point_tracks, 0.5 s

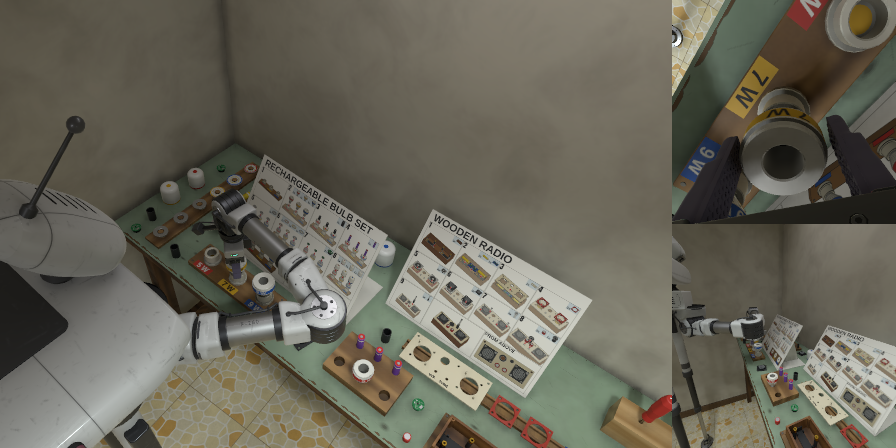R -267 106 1381, -7 67 74, -19 -74 65, 63. Base. Camera 1199, 7 -67 -74
0: (231.7, 233.3, 1.292)
1: (236.2, 275.1, 1.354)
2: (234.2, 250.6, 1.408)
base: (0.000, 0.000, 0.000)

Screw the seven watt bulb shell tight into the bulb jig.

0: (231.9, 233.2, 1.292)
1: (250.2, 265.8, 1.378)
2: (220.2, 259.4, 1.384)
